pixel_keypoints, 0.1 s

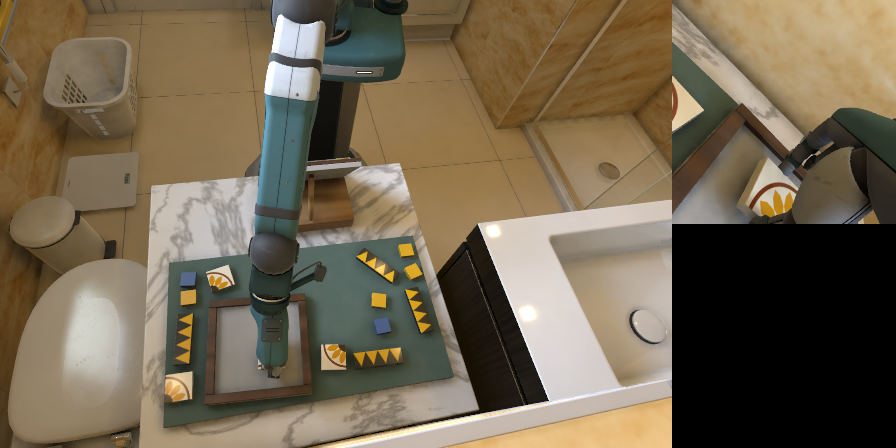R -120 243 739, -22 50 84, 6 86 -50, 28, tips 16 17 125, 15 75 125, 6 45 63. Base. Camera 822, 9 -49 -87

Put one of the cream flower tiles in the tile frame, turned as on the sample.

R441669510436679504436707514t500508499i500493499m500500500 B500500500
